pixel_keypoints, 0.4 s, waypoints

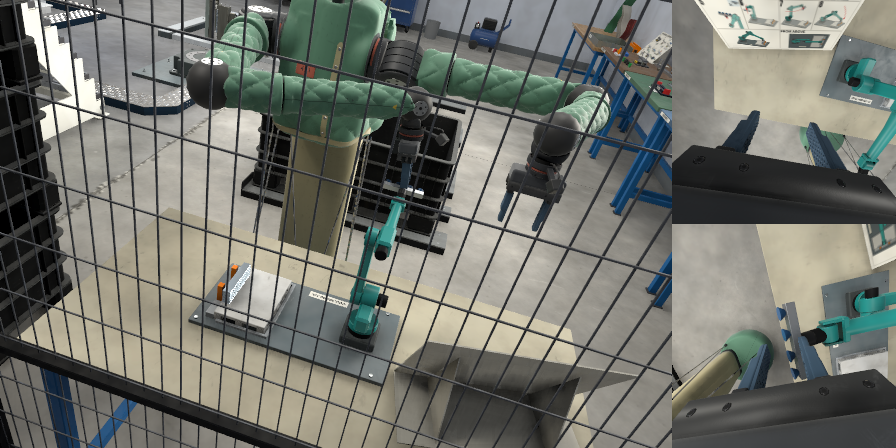R 189 -118 1366, -5 89 46, -25 43 -87, 40. L 408 -9 1120, -17 83 53, -95 -29 13, 66. Base. Camera 929, 17 -83 -54

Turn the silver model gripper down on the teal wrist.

R569390536564451519563457522 L701422500661485500699501500 B500500499
